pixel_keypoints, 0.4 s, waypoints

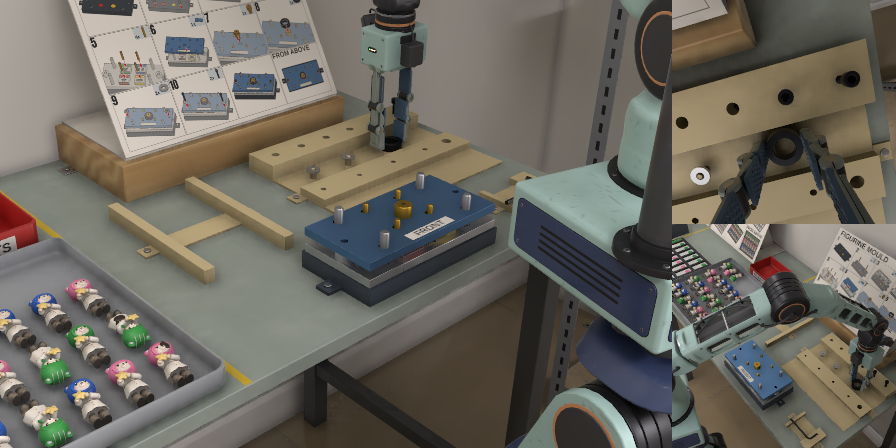R 89 -153 1550, -2 88 48, 74 -31 60, 41. Base. Camera 1436, 2 -88 -48

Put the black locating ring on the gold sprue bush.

R556243489541354492563342488 B500500500
